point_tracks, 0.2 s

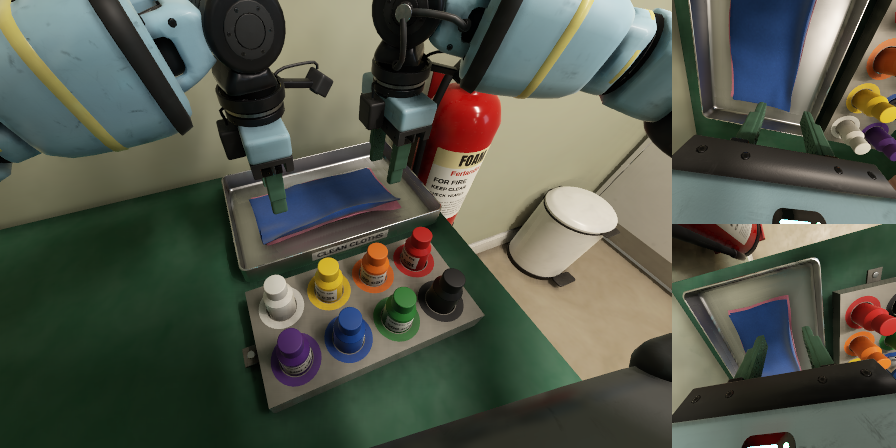R 78 -95 456, 0 64 77, 37 71 -60, 50. L -89 -47 416, 0 64 77, 37 72 -59, 49. Base. Head -14 50. Camera 395, 0 -64 -77
0: (396.6, 86.4, 0.365)
1: (374.2, 150.5, 0.477)
2: (395.1, 176.5, 0.436)
10: (255.2, 111.9, 0.323)
11: (279.0, 206.3, 0.395)
12: (267.3, 175.1, 0.436)
base: (0.000, 0.000, 0.000)
head: (-0.242, 0.874)

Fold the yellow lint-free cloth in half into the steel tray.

0: (396.7, 86.2, 0.365)
1: (374.3, 150.2, 0.478)
2: (395.2, 176.2, 0.436)
10: (255.8, 111.1, 0.324)
11: (279.4, 205.6, 0.396)
12: (267.7, 174.4, 0.437)
